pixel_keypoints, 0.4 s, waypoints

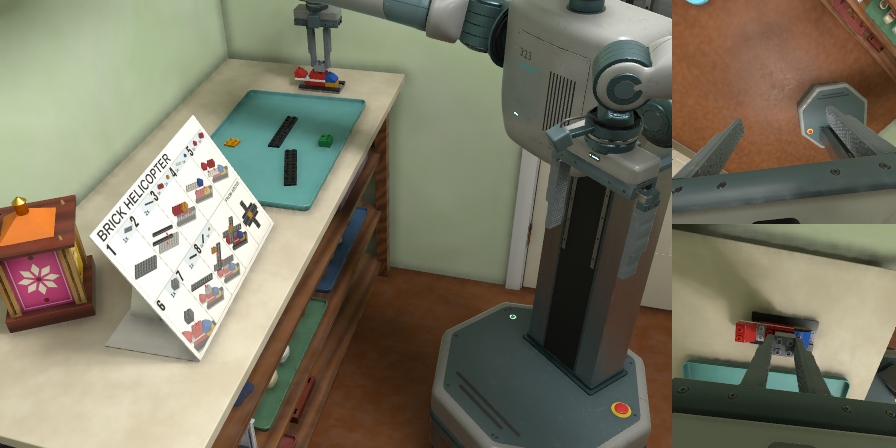R -45 -475 2114, 5 80 60, 96 14 -26, 31. L 362 27 1028, 5 80 60, -51 -49 70, 128. Base. Camera 1757, -5 -80 -60

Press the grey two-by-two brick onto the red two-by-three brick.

R481201501480259499487259503 L765421500713489500791568500 B500500500
